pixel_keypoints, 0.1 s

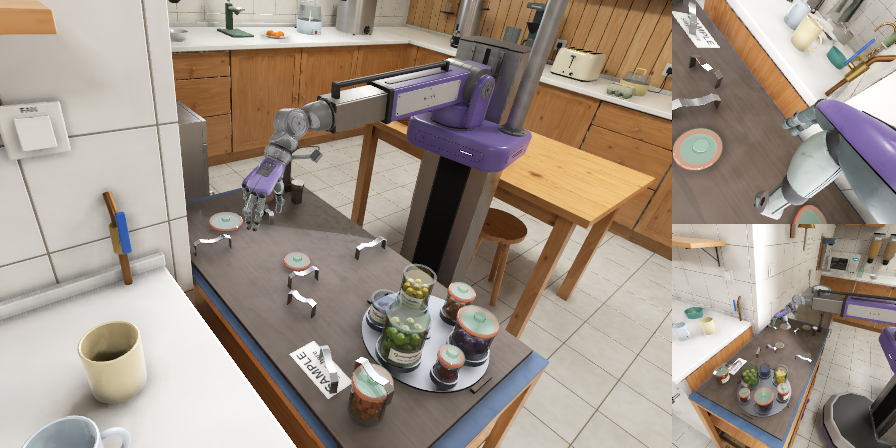R -169 -19 1016, -10 84 54, -49 43 -76, 87, tips 15 -3 122, 24 98 121, 6 99 123, -8 31 78, -18 32 70. Base. Camera 674, 11 -83 -54

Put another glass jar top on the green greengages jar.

R414412536430466533397490535t500500500i500500500m500500500r500499499l500500500
